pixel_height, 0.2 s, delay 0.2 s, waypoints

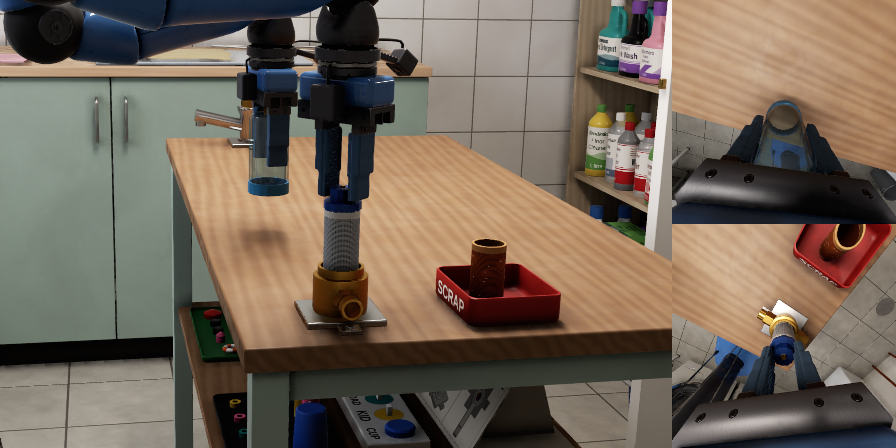R 15 258 1200, 0 100 0, 82 0 -58, 29. L -86 292 1567, 0 100 0, 34 0 -94, 57. Base. Camera 408, 1 24 97, 100 -3 0

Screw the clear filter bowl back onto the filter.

R344185150500483499504 L269153116500501499488 B500500500
